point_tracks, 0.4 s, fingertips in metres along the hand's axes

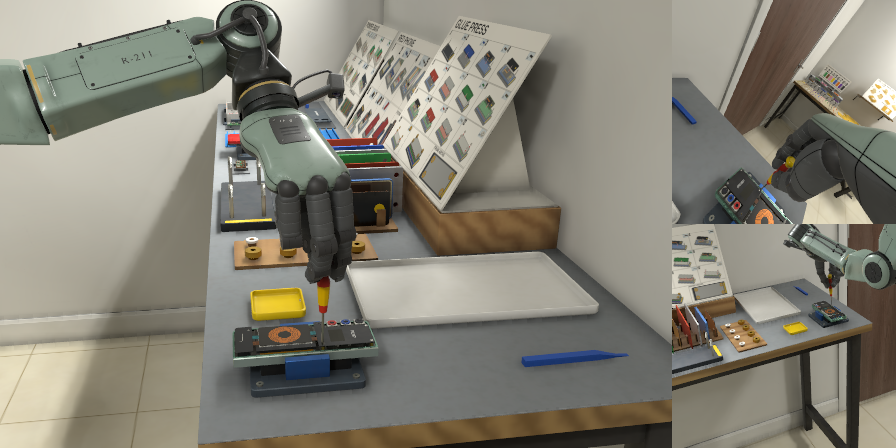R -15 41 719, 7 96 26, 39 22 -90, 0, tips 22 45 148, 31 67 150, 8 62 149, -14 51 69. Base. Camera 425, 0 -94 -35
0: (310.9, 149.0, 0.687)
1: (316.9, 259.7, 0.728)
2: (324.0, 264.9, 0.710)
3 thumb: (0.022, 0.045, 0.148)
4 index: (0.031, 0.067, 0.150)
5 middle: (0.008, 0.062, 0.149)
6 ring: (-0.014, 0.051, 0.069)
base: (0.000, 0.000, 0.000)

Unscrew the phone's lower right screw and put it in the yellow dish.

0: (302.5, 153.8, 0.677)
1: (309.9, 264.3, 0.721)
2: (325.7, 266.5, 0.710)
3 thumb: (0.022, 0.050, 0.147)
4 index: (0.030, 0.060, 0.148)
5 middle: (0.008, 0.063, 0.149)
6 ring: (-0.014, 0.051, 0.070)
